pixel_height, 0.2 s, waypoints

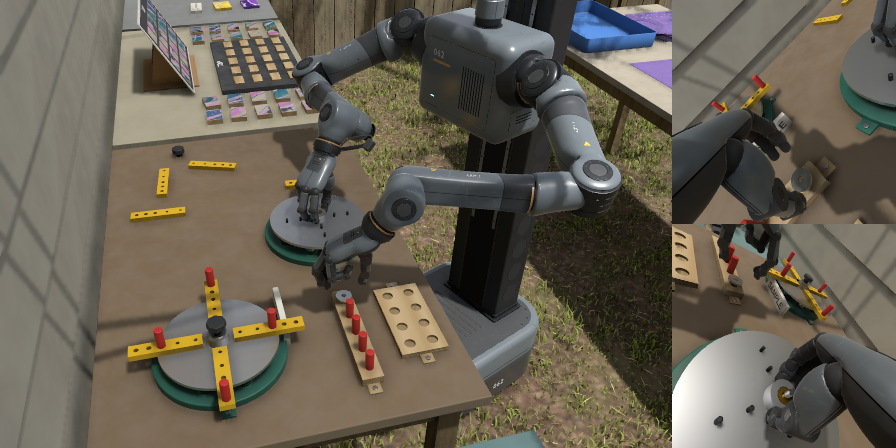R -41 811 1173, -2 100 -1, -53 -2 -84, 29, tips 17 22 123, 25 68 124, 6 68 124, -14 43 57. L 17 796 923, 1 100 0, 100 -1 2, 52, tips 17 -13 124, 27 -81 125, 6 -81 125, -13 -40 67. Base. Camera 871, 0 58 81, 100 0 0

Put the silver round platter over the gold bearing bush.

R318216046501500499485t505535487i499483495m500482493r500500500 L343278075500500500501t500500500i500500500m500499500r500500500 B500500500
